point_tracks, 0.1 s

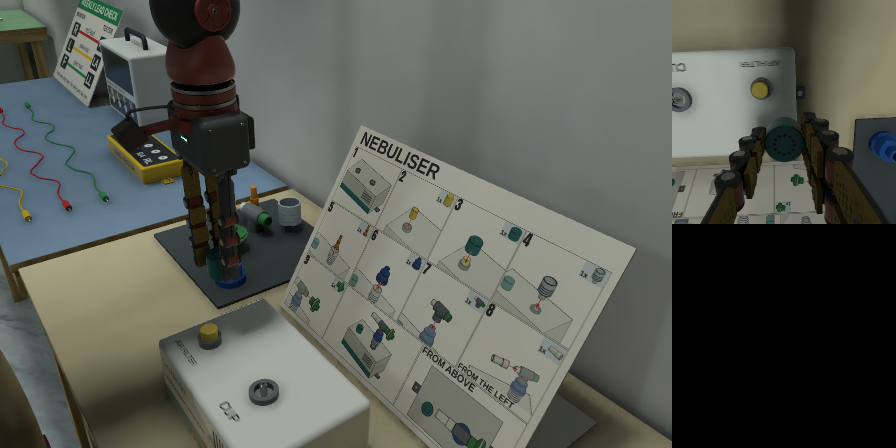R -135 36 676, -2 87 50, -59 -41 70, 34. Camera 550, 1 -87 -49
0: (209.8, 159.0, 0.616)
1: (229.9, 264.0, 0.657)
2: (209.3, 243.5, 0.694)

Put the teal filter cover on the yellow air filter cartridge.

0: (193.0, 186.8, 0.592)
1: (207.9, 287.2, 0.644)
2: (200.2, 278.8, 0.658)
